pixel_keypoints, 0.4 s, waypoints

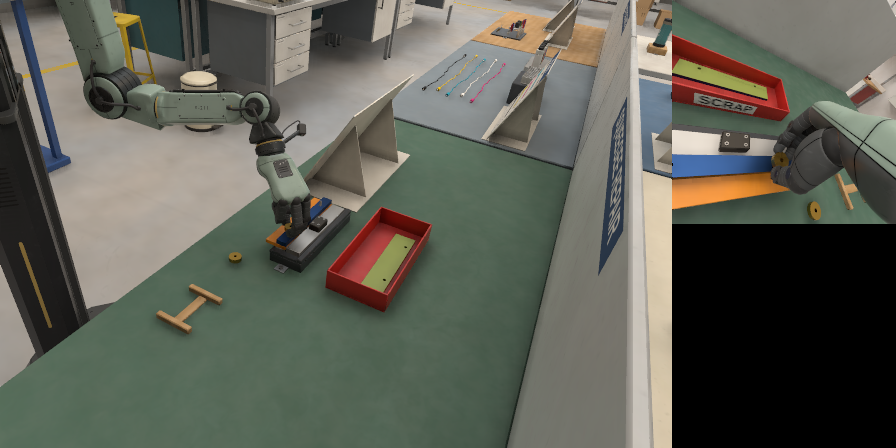R -102 2 1087, -9 81 58, 52 53 -67, 19, tips 19 35 149, 31 73 151, 8 73 150, -13 51 67. Base. Camera 712, 10 -81 -57

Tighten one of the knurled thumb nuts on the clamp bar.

R457431501456495498454503504t503511497i499493498m500495498r500500500 B501500500
